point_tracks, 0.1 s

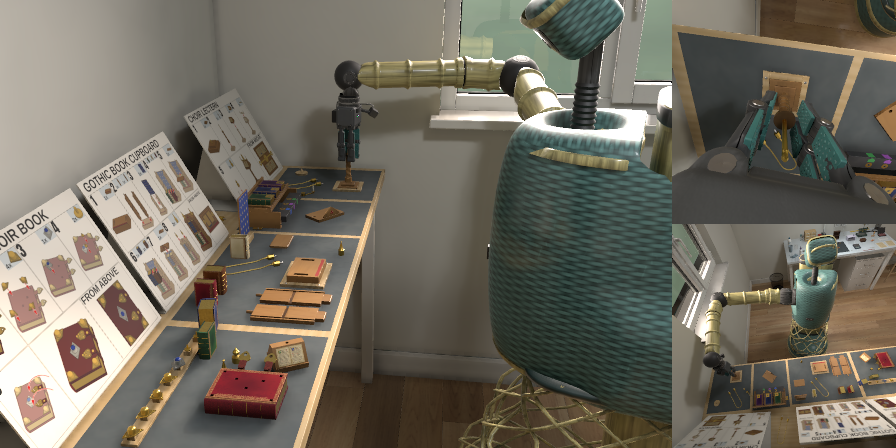R 38 -211 2062, 0 93 36, -32 34 -88, 30. Base. Camera 658, -1 -93 -36
0: (348.0, 113.0, 2.018)
1: (350.3, 150.5, 2.084)
2: (345.2, 154.7, 2.040)
base: (0.000, 0.000, 0.000)

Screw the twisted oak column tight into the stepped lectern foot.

0: (348.0, 112.8, 2.018)
1: (351.0, 150.4, 2.083)
2: (344.4, 154.5, 2.040)
